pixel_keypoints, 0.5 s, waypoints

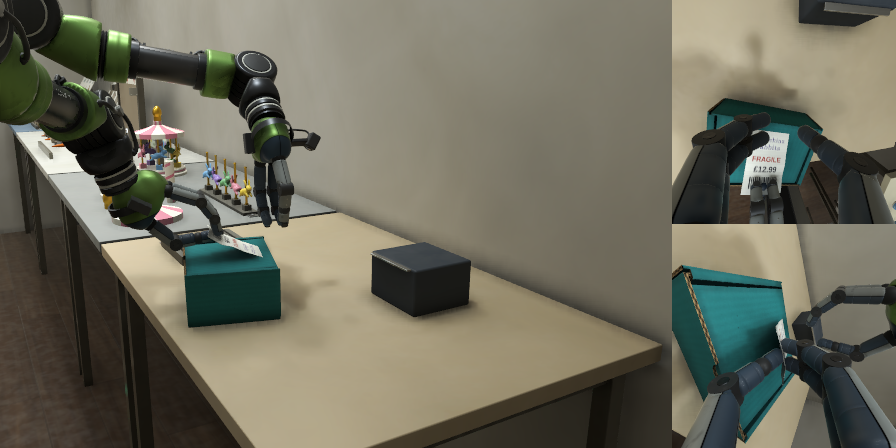R -193 9 985, 82 40 41, 50 -85 -16, 0, tips 0 -8 144, 12 4 147, -12 5 146. L -91 -12 1006, 9 99 7, 39 3 -92, 30, tips 0 24 145, 12 -23 147, -12 -23 147. Base. Camera 382, 0 -97 -25

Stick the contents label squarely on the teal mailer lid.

R299472502366534503373518503t500505498i500494497m500494497 L412399481425516483416514479t500500500i500500500m500501500 B500500500
